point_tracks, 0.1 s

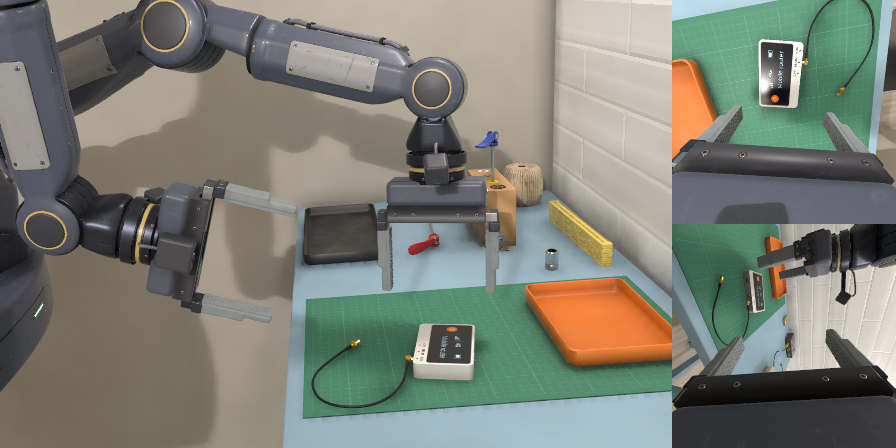R -66 40 779, 97 23 6, 23 -92 -30, 110. L 121 66 880, 4 98 20, -97 0 23, 110. Camera 1238, -7 -95 -31
0: (158.2, 235.1, 0.772)
1: (259.1, 316.1, 0.799)
2: (285.0, 202.8, 0.759)
10: (435.9, 178.3, 0.857)
11: (383.1, 278.1, 0.895)
12: (493.6, 280.5, 0.865)

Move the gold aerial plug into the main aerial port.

0: (158.1, 235.1, 0.772)
1: (259.0, 316.1, 0.799)
2: (284.9, 202.9, 0.759)
10: (424.5, 150.4, 0.857)
11: (372.1, 251.3, 0.895)
12: (482.1, 252.9, 0.865)
